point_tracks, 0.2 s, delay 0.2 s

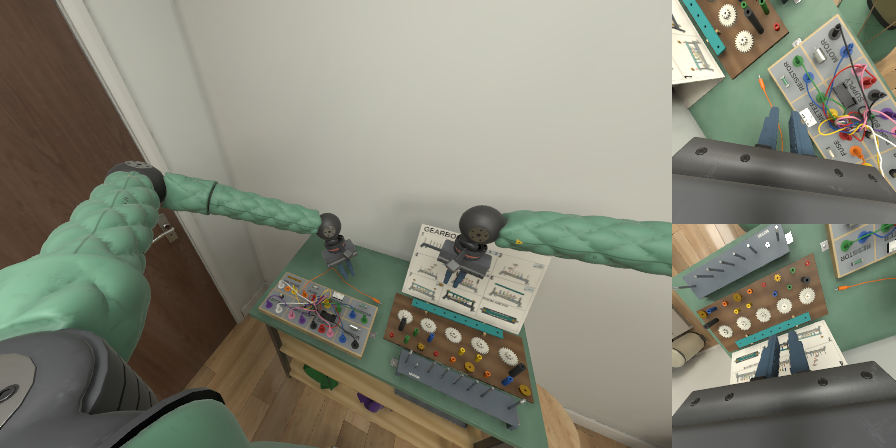R 330 163 639, 1 77 63, -82 -36 44, 14. L 46 181 813, 35 83 43, -91 42 -7, 16. Camera 826, 0 -78 -63
0: (465.9, 250.8, 0.563)
1: (456.9, 282.8, 0.631)
2: (444.4, 277.3, 0.646)
10: (336.2, 246.9, 0.761)
11: (343.2, 275.0, 0.811)
12: (352.1, 270.7, 0.814)

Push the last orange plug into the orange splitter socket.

0: (466.2, 250.9, 0.563)
1: (457.1, 282.9, 0.632)
2: (444.6, 277.3, 0.647)
10: (354.0, 251.9, 0.831)
11: (366.6, 281.3, 0.839)
12: (373.1, 275.5, 0.853)
